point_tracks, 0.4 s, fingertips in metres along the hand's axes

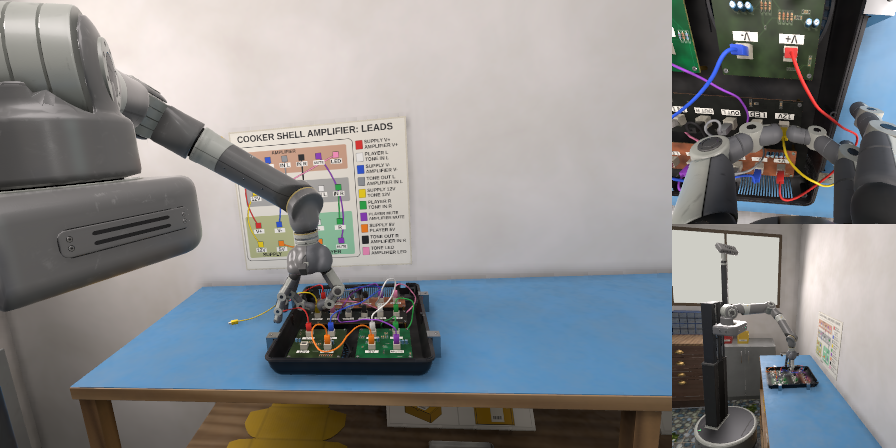R -50 216 944, 12 97 20, -98 9 15, 4, tips 0 -14 158, 30 95 176, 0 13 161, -30 95 176. Base. Camera 437, -8 -98 -19
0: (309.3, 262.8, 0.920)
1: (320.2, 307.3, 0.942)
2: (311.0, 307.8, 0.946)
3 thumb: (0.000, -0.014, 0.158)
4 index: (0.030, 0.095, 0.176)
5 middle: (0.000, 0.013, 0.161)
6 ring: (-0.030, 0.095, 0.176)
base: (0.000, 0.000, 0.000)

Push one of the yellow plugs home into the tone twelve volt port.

0: (309.3, 264.5, 0.921)
1: (319.2, 309.2, 0.942)
2: (311.5, 309.6, 0.945)
3 thumb: (0.000, 0.003, 0.147)
5 middle: (0.000, -0.015, 0.142)
